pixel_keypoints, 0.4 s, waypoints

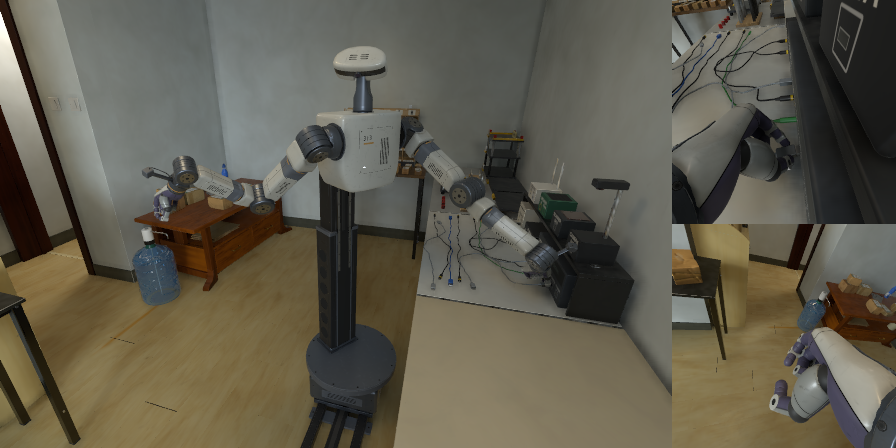R -603 -12 1154, -23 96 15, -69 -28 67, 11, tips 17 28 106, 17 66 108, 7 43 74, -10 40 66, -21 39 59. L 769 214 1232, 50 80 33, -2 39 -92, 3, tips 12 -36 124, 16 -62 126, 6 -45 63, -10 -43 56, -22 -42 51. Base. Camera 719, -1 -92 -39

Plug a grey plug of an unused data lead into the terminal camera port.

R330442499327495497323491503t500500500i500500500m500500499r500500500l500500500 L700547504710587504709584495t507483494i504521492m500500500r500500500l501501501 B500500500
